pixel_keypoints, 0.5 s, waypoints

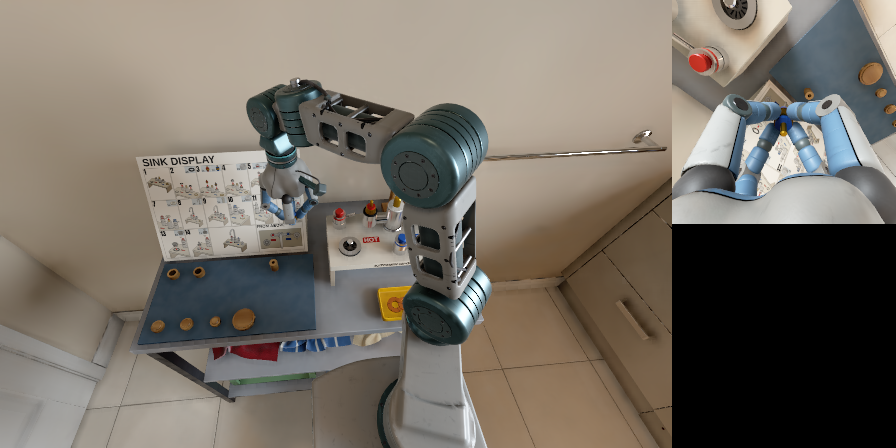R -107 -25 691, -1 64 77, -99 9 -8, 18, tips 0 -18 156, 18 0 156, 0 19 157, -20 0 157. Base. Head -5 50. Camera 723, 0 -64 -77

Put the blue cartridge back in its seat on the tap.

R541378462540442470531447462t500522487i468500478m500464475r533500477 B500500500
